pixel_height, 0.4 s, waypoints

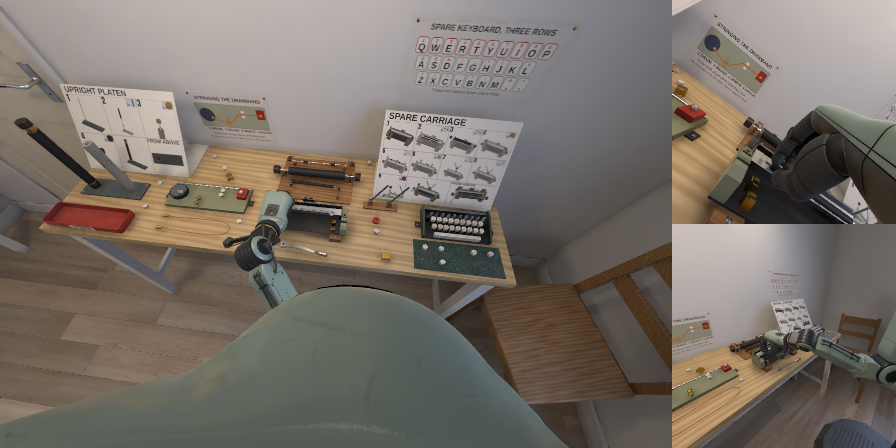R -175 675 494, 9 85 51, 12 -52 84, 5, tips 20 44 148, 30 67 150, 8 67 149, -14 51 67. Base. Camera 758, 0 84 54, 100 0 0

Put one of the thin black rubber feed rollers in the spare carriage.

R283213065503500499495t502516495i498491497m499493497r500500500 B500500500
